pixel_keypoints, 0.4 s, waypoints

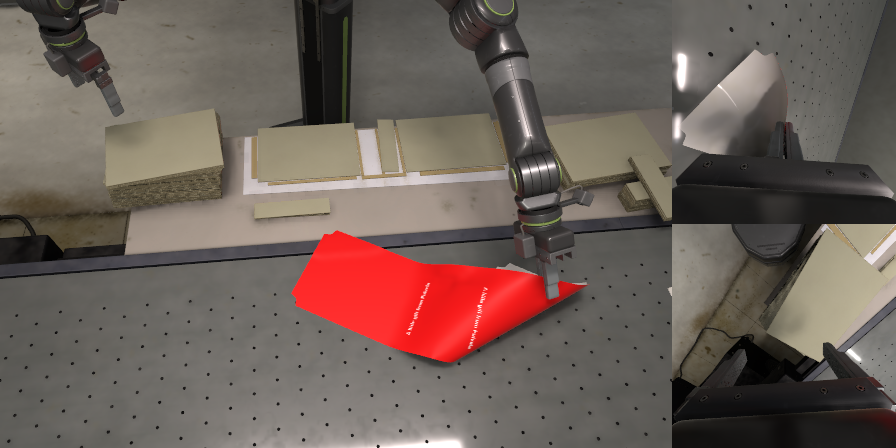R -445 -242 979, 0 54 84, 77 54 -35, 110. L 372 115 916, 23 93 28, 19 24 -95, 2. Camera 919, 0 -54 -84

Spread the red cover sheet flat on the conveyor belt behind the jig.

R234224500241282500283329500 L697487484711588479707583474
